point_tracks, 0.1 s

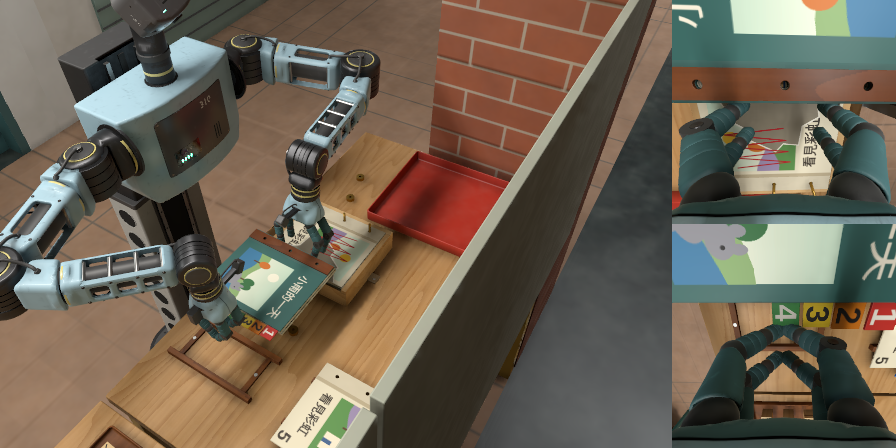R -221 203 1134, 6 65 76, 84 38 -39, 0, tips 18 -6 131, 19 5 131, -19 4 131, -19 -7 131. L -75 44 1284, -8 78 62, -84 -39 39, 70, tips 18 42 131, 19 -43 131, -19 -43 131, -19 43 131. Base. Camera 1048, -5 -70 -71
0: (208.2, 292.9, 1.042)
1: (218.5, 324.6, 1.138)
2: (226.3, 329.2, 1.130)
3: (0.018, -0.006, 0.131)
4: (0.019, 0.005, 0.131)
5: (-0.019, 0.004, 0.131)
6: (-0.019, -0.007, 0.131)
10: (303.7, 199.1, 1.210)
11: (284.9, 234.7, 1.301)
12: (317.7, 251.1, 1.267)
13: (0.018, 0.042, 0.131)
14: (0.019, -0.043, 0.131)
15: (-0.019, -0.043, 0.131)
16: (-0.019, 0.043, 0.131)
base: (0.000, 0.000, 0.000)

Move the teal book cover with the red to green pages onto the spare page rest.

0: (192.1, 308.6, 1.026)
1: (204.0, 339.3, 1.121)
2: (211.8, 344.0, 1.113)
3: (0.019, 0.004, 0.126)
4: (0.019, -0.012, 0.123)
5: (-0.019, -0.012, 0.123)
6: (-0.019, 0.009, 0.122)
10: (286.7, 214.5, 1.183)
11: (269.4, 249.3, 1.276)
12: (302.6, 266.4, 1.241)
13: (0.020, 0.043, 0.131)
16: (-0.019, 0.042, 0.131)
